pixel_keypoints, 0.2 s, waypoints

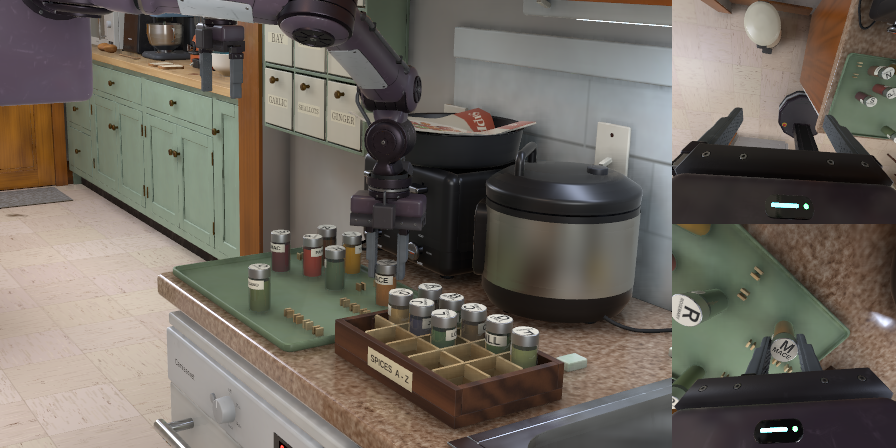R 79 72 1559, -1 97 25, 97 7 -23, 33. L -220 -259 1907, -2 97 25, 55 22 -80, 110. Base. Camera 527, 1 -97 -25

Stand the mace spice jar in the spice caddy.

R551440497536550496563553498 L384202500401303500370291500 B500500500
